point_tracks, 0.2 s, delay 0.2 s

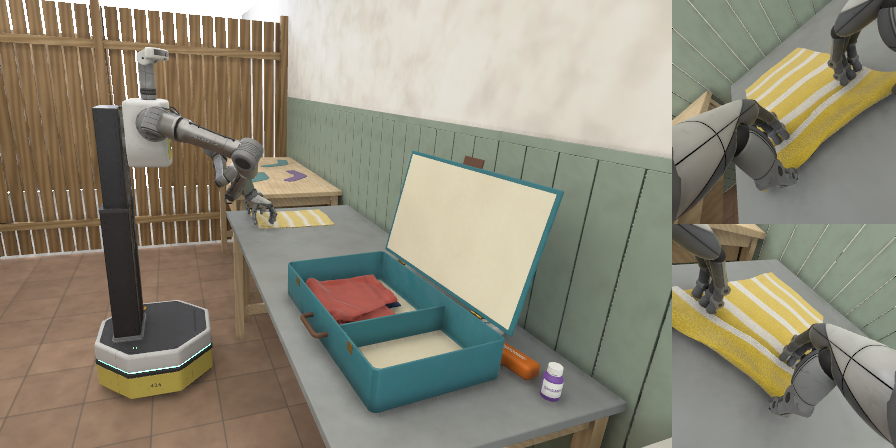R -362 -16 2160, -6 94 33, 90 -9 43, 59, tips 13 13 134, 25 89 135, 7 88 136, -11 89 132. L -429 -67 2309, -4 96 27, -97 3 -23, 47, tips 14 -20 134, 25 -83 135, 6 -84 135, -11 -85 131. Base. Camera 685, 5 -95 -30
0: (262.3, 196.6, 2.121)
1: (254.4, 220.6, 2.143)
2: (269.8, 219.2, 2.177)
3: (0.013, 0.013, 0.134)
4: (0.025, 0.089, 0.135)
5: (0.007, 0.088, 0.136)
6: (-0.011, 0.089, 0.132)
10: (253.9, 188.2, 2.277)
11: (247.7, 210.6, 2.301)
12: (260.6, 210.3, 2.317)
13: (0.014, -0.020, 0.134)
14: (0.025, -0.083, 0.135)
15: (0.006, -0.084, 0.135)
16: (-0.011, -0.085, 0.131)
base: (0.000, 0.000, 0.000)

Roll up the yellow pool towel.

0: (261.8, 198.3, 2.122)
1: (254.2, 222.3, 2.146)
2: (269.7, 220.7, 2.180)
5: (0.007, 0.089, 0.135)
6: (-0.011, 0.090, 0.132)
10: (253.8, 189.9, 2.280)
11: (247.4, 212.2, 2.304)
12: (261.0, 211.9, 2.321)
13: (0.013, -0.018, 0.134)
14: (0.025, -0.084, 0.135)
15: (0.006, -0.085, 0.136)
16: (-0.011, -0.084, 0.131)
